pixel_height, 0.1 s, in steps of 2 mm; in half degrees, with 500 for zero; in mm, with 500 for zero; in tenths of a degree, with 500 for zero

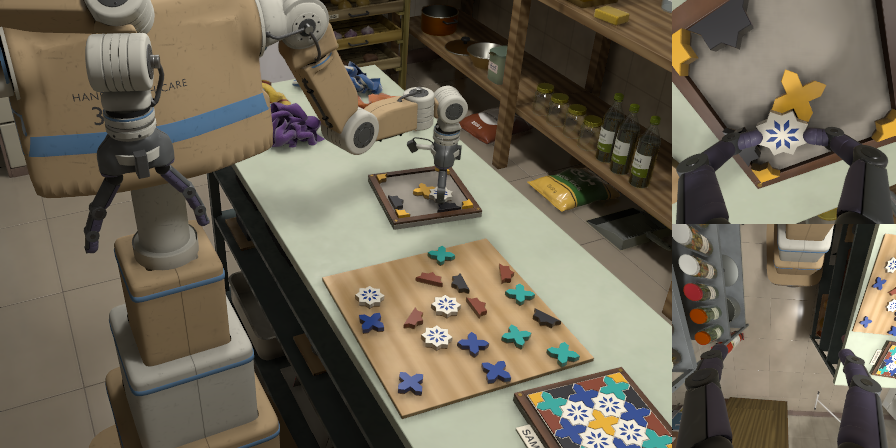R -247 604 843, 0 100 0, 91 0 41, 126, tips 0 -74 146, 0 74 147. L 248 1018 1561, 0 100 0, 16 0 99, 42, tips 0 28 131, 0 -30 131. Base. Camera 1843, 0 58 82, 100 0 0

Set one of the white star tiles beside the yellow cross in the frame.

R147228619 L439195410500500500485t500492497i500511496 B500500500
